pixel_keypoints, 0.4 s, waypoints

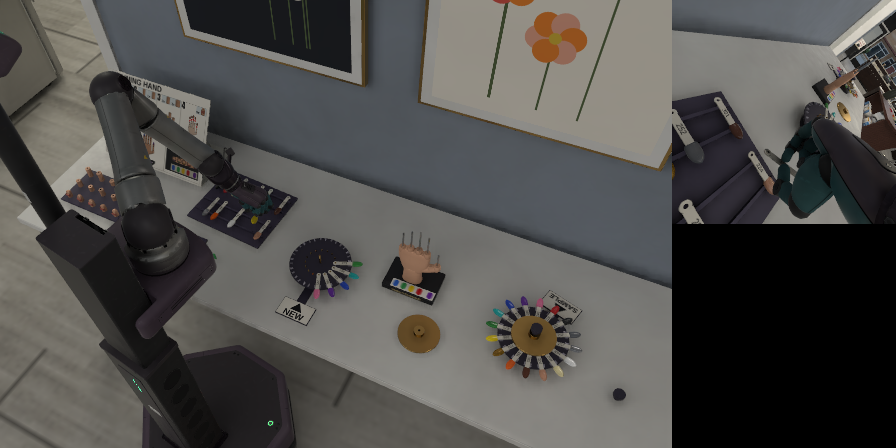R -238 -31 1864, 3 71 70, 99 6 -11, 0, tips 17 37 105, 18 56 108, 7 45 62, -10 43 56, -22 42 51. Base. Camera 1501, -4 -63 -78

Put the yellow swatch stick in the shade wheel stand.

R406448536405487536413493532t500502501i501494496m500500500r500500500l500500500 B500500500
